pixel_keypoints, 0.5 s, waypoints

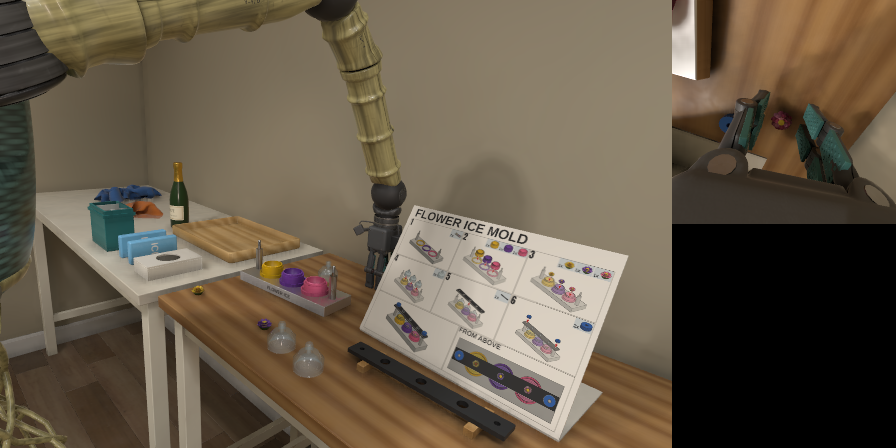R 118 146 1113, -5 97 25, 65 -16 75, 47. Base. Camera 451, 6 -97 -25

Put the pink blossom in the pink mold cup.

R547525504536595507550586502 B500500500
